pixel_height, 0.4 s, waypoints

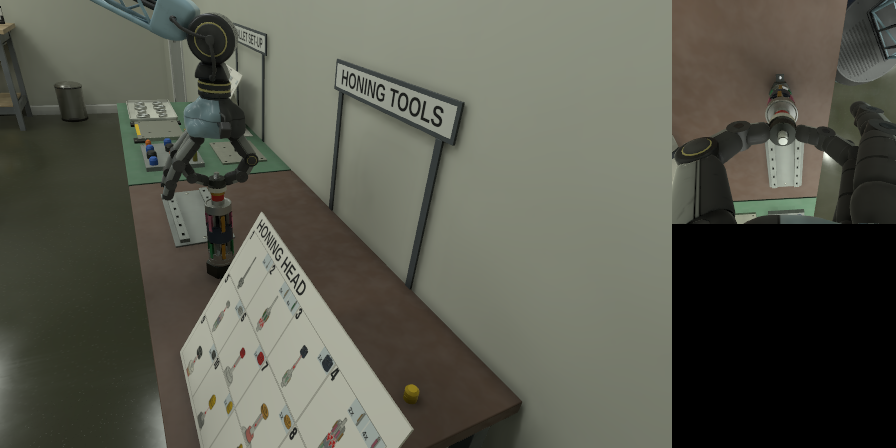R -220 356 787, -3 100 -3, -92 -4 -38, 28, tips 0 -28 158, 30 95 176, 0 23 160, -30 95 176. Camera 580, 4 48 88, 100 -9 0

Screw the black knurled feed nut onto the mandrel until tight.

R215182224500511500505t500497500i500500500m500503500r500500500
